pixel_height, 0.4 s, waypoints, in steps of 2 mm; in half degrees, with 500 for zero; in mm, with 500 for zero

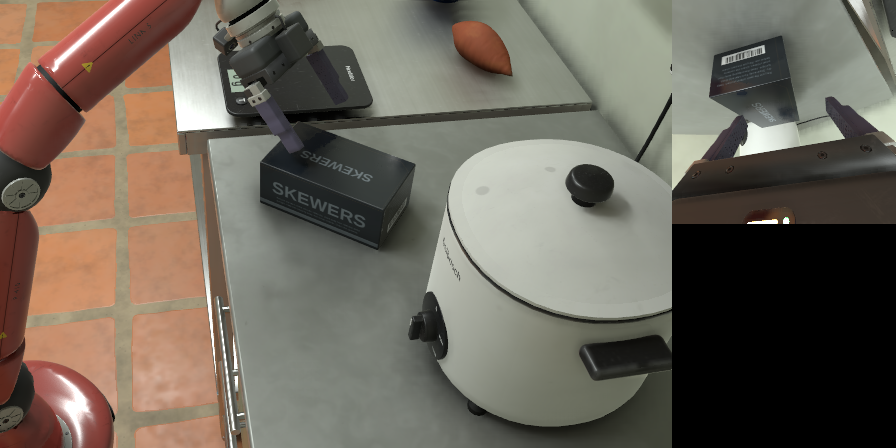R 14 583 788, 57 77 -30, 46 0 89, 110. Camera 1584, 5 70 71, 100 -7 0

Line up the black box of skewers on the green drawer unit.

R311136497500499500500
